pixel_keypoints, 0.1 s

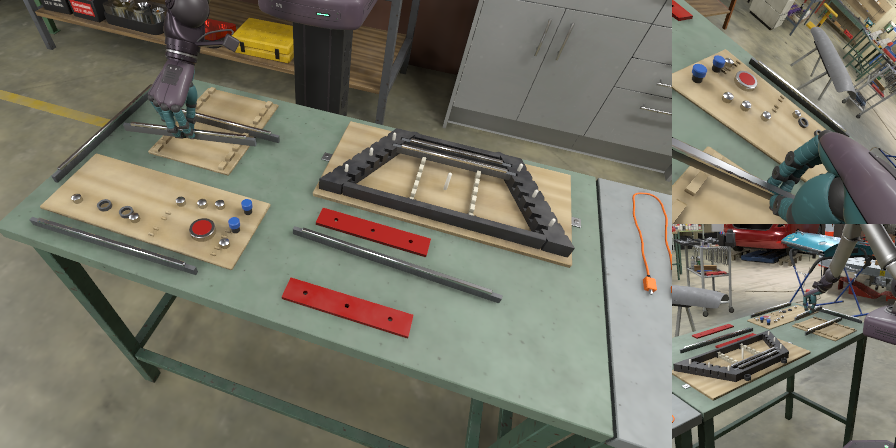R -314 -199 912, -4 64 77, -32 72 -61, 2, tips 15 38 124, 26 53 126, 8 56 126, -10 41 59, -21 40 53. Base. Camera 1525, 4 -63 -77

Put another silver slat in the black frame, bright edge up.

R338282498354354496349361501t504527488i494485493m497486493r500500499l500501499 B500500500
